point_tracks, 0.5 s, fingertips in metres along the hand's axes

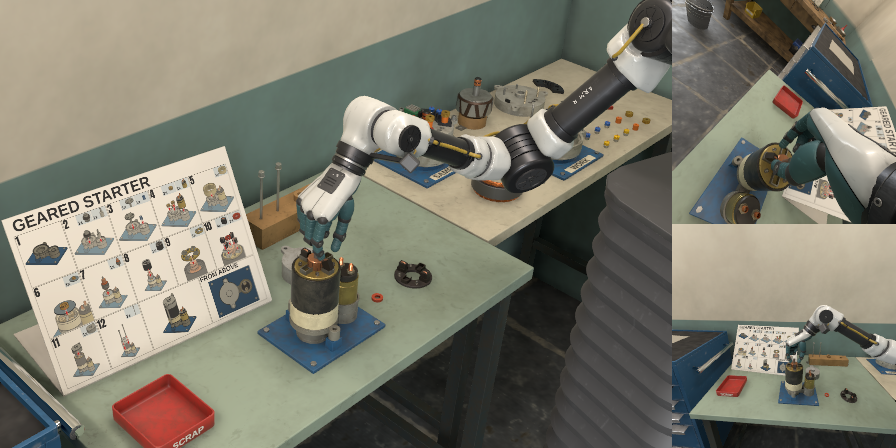R -13 41 1563, -5 83 55, -68 38 -63, 10, tips 15 29 125, 15 64 125, 7 44 74, -10 40 66, -22 39 59. Base. Camera 1107, 5 -83 -56
0: (330.7, 186.1, 1.497)
1: (333.2, 244.4, 1.572)
2: (321.0, 251.4, 1.554)
3 thumb: (0.015, 0.029, 0.125)
4 index: (0.015, 0.064, 0.125)
5 middle: (0.007, 0.044, 0.074)
6 ring: (-0.010, 0.040, 0.066)
7 little: (-0.022, 0.039, 0.059)
base: (0.000, 0.000, 0.000)

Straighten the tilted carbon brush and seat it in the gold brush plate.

0: (329.5, 192.3, 1.503)
1: (332.1, 249.9, 1.579)
2: (320.0, 257.1, 1.560)
7 little: (-0.021, 0.039, 0.059)
